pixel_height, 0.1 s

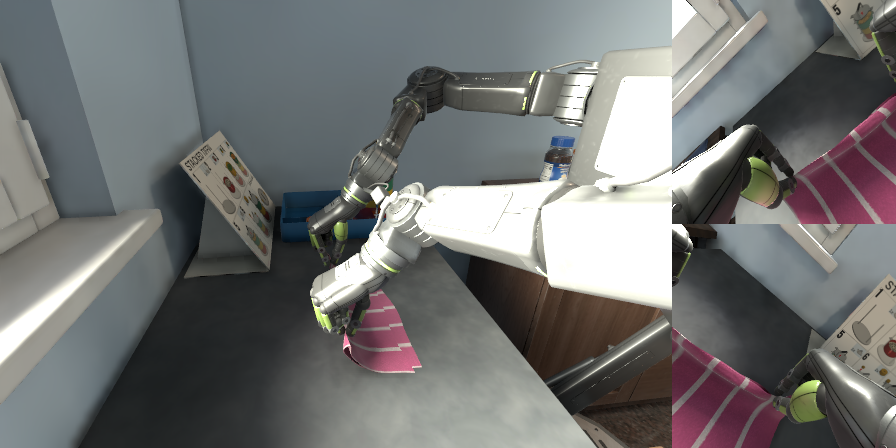R -19 361 615, 1 100 0, -99 1 -13, 0, tips 15 37 125, 19 51 126, 6 45 63, -10 43 56, -22 42 51. L 2 359 400, 1 100 0, 100 -1 2, 0, tips 15 -30 124, 18 -44 123, 6 -45 62, -10 -43 56, -22 -42 51. Base. Camera 420, 0 41 91, 100 1 0

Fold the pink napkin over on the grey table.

R315267040500500501501t502514495i500487495m500500500r500500500l500500500 L320339042500500501500t500491498i501507497m500500500r500500500l500500500 B500500500
